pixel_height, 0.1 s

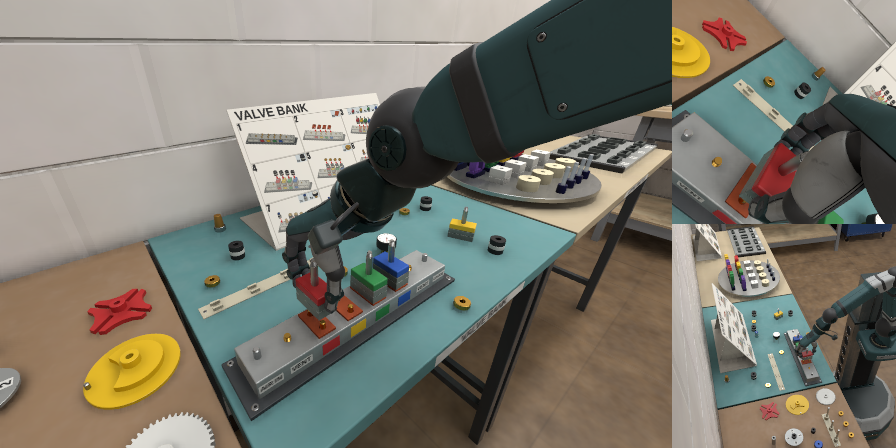R -33 265 319, -4 100 -3, -65 0 76, 47, tips 16 14 125, 21 76 126, 4 76 126. Base. Camera 360, -1 47 88, 100 2 0

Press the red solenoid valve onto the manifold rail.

R313289092500500500485t501514499i499491499m501495499 B500500500
